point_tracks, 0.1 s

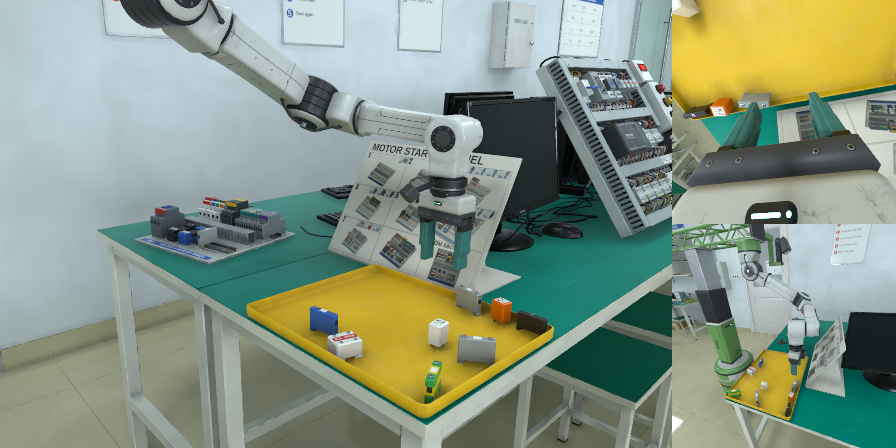R 201 62 997, -1 96 26, -65 -20 73, 67. Base. Camera 418, 0 -96 -26
0: (446.2, 193.6, 0.965)
1: (461.4, 262.3, 0.965)
2: (424.3, 250.7, 1.028)
base: (0.000, 0.000, 0.000)

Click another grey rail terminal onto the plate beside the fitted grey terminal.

0: (467.7, 201.1, 0.948)
1: (481.8, 271.7, 0.944)
2: (446.4, 258.5, 1.014)
